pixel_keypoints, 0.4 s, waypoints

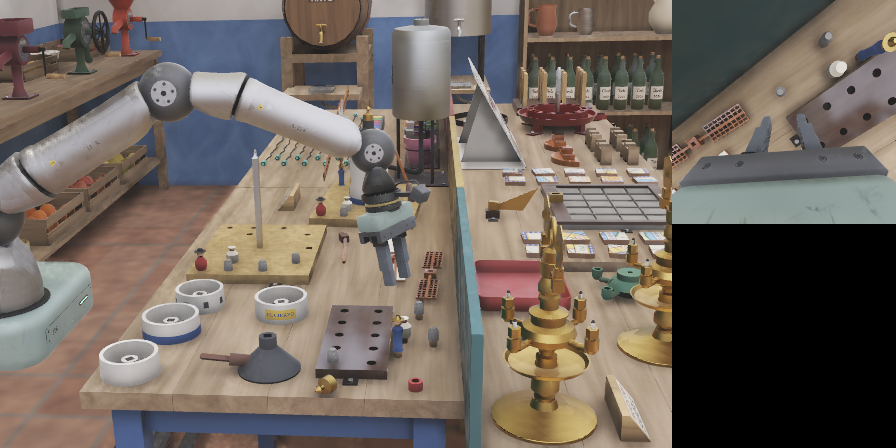R 107 90 1577, 20 96 18, -60 26 -76, 36. Base. Camera 647, -3 -95 -31

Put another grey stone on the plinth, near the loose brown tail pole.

R565498493588588492572604491 B500500500
